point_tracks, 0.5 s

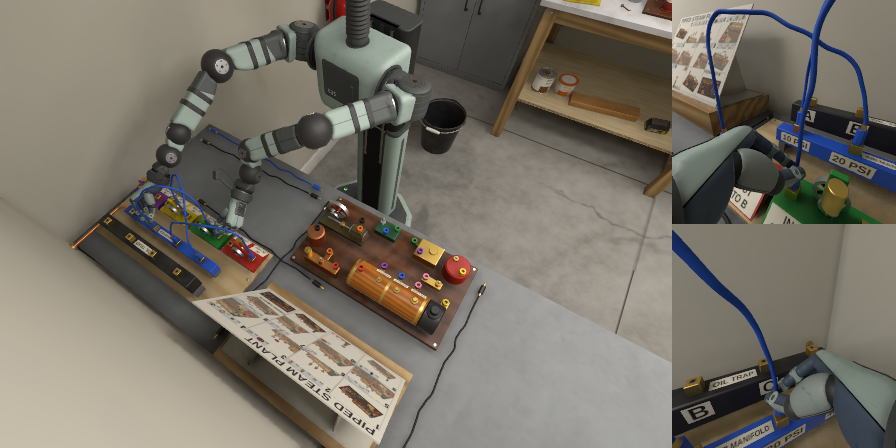R -557 -11 1053, 15 98 15, -98 16 -6, 0, tips 16 31 104, 14 41 104, 5 38 52, -8 36 47. L -358 19 1076, -73 54 42, -31 -81 50, 0, tips 19 -30 105, 14 -44 106, 5 -37 53, -9 -36 47. Base. Camera 994, -5 -51 -86
0: (136.8, 178.8, 1.035)
1: (149.8, 218.8, 1.054)
2: (142.9, 219.8, 1.053)
3: (0.016, 0.031, 0.104)
4: (0.014, 0.041, 0.104)
5: (0.005, 0.038, 0.052)
6: (-0.008, 0.036, 0.047)
10: (240.8, 207.1, 1.026)
11: (215.8, 226.6, 1.081)
12: (216.7, 232.1, 1.071)
13: (0.019, -0.030, 0.105)
14: (0.014, -0.044, 0.106)
15: (0.005, -0.037, 0.053)
16: (-0.009, -0.036, 0.047)
base: (0.000, 0.000, 0.000)

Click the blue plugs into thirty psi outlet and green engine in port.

0: (144.8, 182.5, 1.067)
1: (157.9, 221.0, 1.087)
2: (151.3, 222.1, 1.086)
3: (0.015, 0.050, 0.097)
4: (0.017, 0.026, 0.097)
10: (238.3, 209.2, 1.024)
11: (214.1, 228.5, 1.082)
12: (215.0, 233.9, 1.073)
13: (0.015, -0.050, 0.097)
14: (0.018, -0.024, 0.096)
